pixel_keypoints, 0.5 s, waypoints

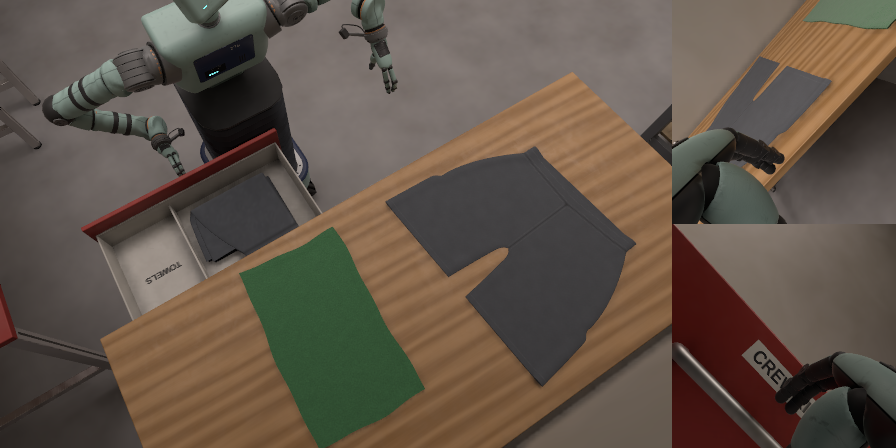R -513 -171 1565, 44 86 24, 27 13 -95, 46, tips 13 10 104, 18 69 105, 4 68 105. L 129 -422 1358, 3 39 92, -52 -78 35, 81, tips 13 10 103, 18 -89 104, 3 -90 105. Base. Camera 1424, -3 -40 -92

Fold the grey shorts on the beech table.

R324364496343413499342413493t500500500i500500500m500500500 L546236500534265500553299500 B500500500
